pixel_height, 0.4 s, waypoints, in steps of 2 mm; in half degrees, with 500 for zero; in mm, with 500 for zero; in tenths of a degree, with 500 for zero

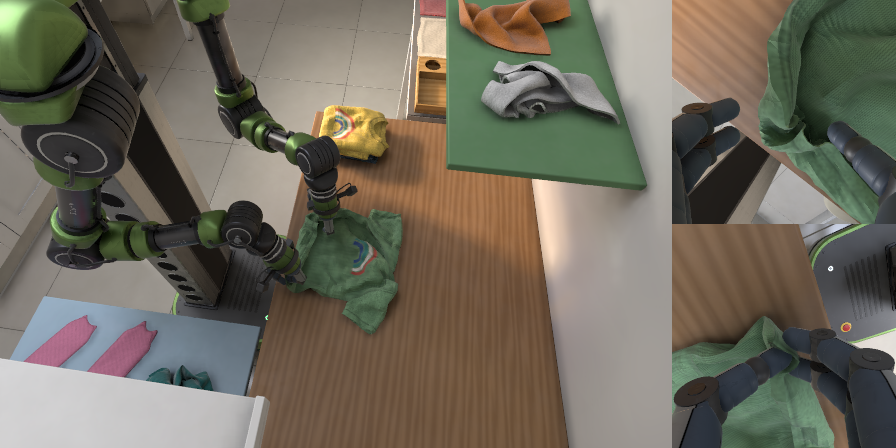R -116 910 389, 3 100 4, -90 2 43, 0, tips 0 -3 141, 12 8 145, -12 7 145. L -39 893 565, -11 95 29, 33 31 -89, 65, tips 0 42 146, 12 -40 147, -12 -40 147. Base. Camera 1766, 0 86 51, 100 0 0

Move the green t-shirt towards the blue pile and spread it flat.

Rt500513493i500486493m500486493 L319219419500500500501t500500500m500500500 B500500500
